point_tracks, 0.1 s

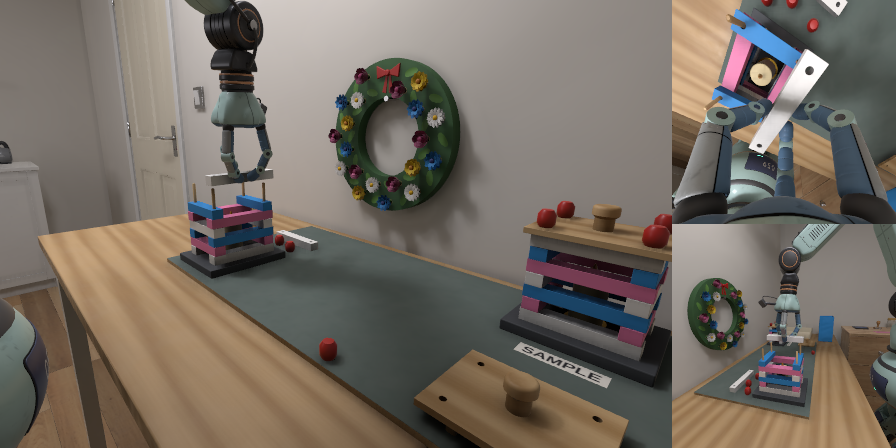R -179 -94 705, -3 95 32, 70 24 -67, 21, tips 0 -23 147, 13 10 144, -12 10 145. Base. Camera 283, 1 -97 -25
0: (237.4, 107.8, 0.667)
1: (235.2, 172.2, 0.719)
2: (246.9, 175.6, 0.691)
3: (0.000, -0.023, 0.147)
4: (0.013, 0.010, 0.144)
5: (-0.012, 0.010, 0.145)
base: (0.000, 0.000, 0.000)

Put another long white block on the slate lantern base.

0: (236.2, 115.4, 0.670)
1: (235.6, 179.3, 0.718)
2: (243.1, 181.8, 0.701)
3: (0.000, -0.015, 0.144)
4: (0.011, 0.006, 0.143)
5: (-0.009, 0.006, 0.143)
